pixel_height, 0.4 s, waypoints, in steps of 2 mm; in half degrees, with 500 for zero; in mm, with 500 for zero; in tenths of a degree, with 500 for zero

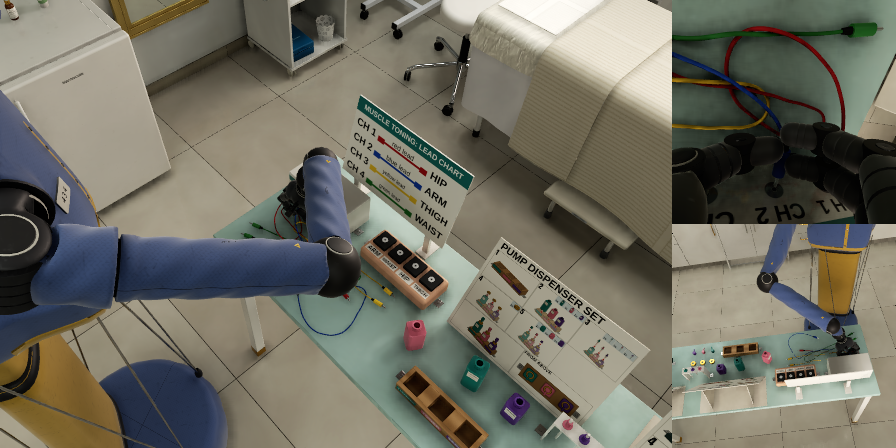R -113 1481 1158, -18 94 30, -77 -33 55, 0, tips 0 -12 160, 15 6 160, -15 12 161. Base. Camera 2337, 0 80 60, 100 0 0

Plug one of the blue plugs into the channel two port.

R297210428500500500501t500519487i500488492m500482490 B500500500
